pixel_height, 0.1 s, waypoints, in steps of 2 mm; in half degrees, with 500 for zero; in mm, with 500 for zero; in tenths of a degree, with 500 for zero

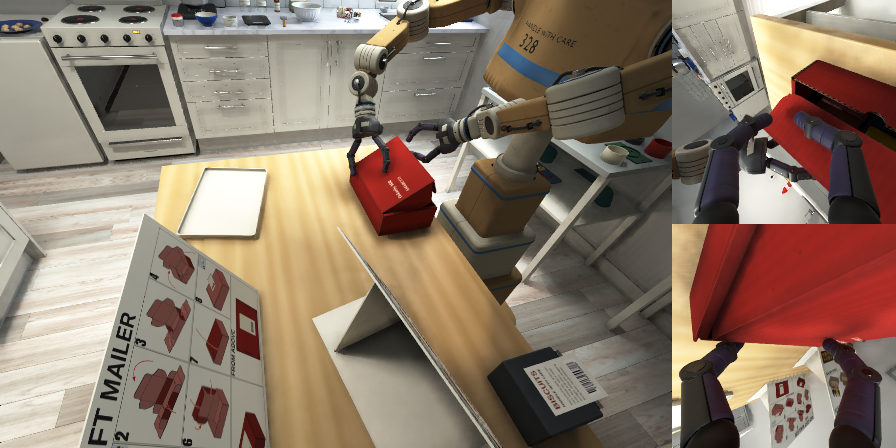R 129 527 768, 12 77 -63, 72 -50 -48, 93, tips 0 -55 146, 0 54 146. L 256 479 830, -61 62 49, 17 71 -68, 25, tips 0 20 145, 0 -21 147. Base. Camera 1465, 5 70 71, 100 -6 0

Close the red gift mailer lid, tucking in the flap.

R368169468499498502500t500500500i500500500 L406151485500500500506t500505501i500500500 B500501500
